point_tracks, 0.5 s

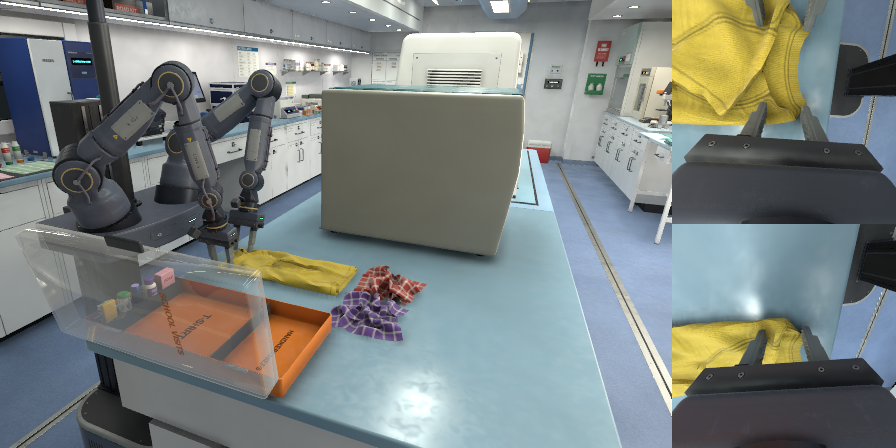R -349 118 1291, 3 89 45, -92 -15 35, 50. L -311 78 1399, -14 99 2, -92 -14 35, 48. Base. Camera 579, 2 -94 -34
0: (215.5, 226.6, 1.237)
1: (231.1, 263.4, 1.279)
2: (212.3, 259.3, 1.304)
10: (246.6, 210.8, 1.396)
11: (233.0, 244.9, 1.411)
12: (250.4, 248.2, 1.387)
base: (0.000, 0.000, 0.000)

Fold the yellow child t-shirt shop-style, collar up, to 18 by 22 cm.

0: (215.8, 228.2, 1.239)
1: (230.4, 264.7, 1.282)
2: (213.4, 260.9, 1.304)
10: (246.3, 212.2, 1.396)
11: (233.4, 246.3, 1.411)
12: (249.5, 249.4, 1.388)
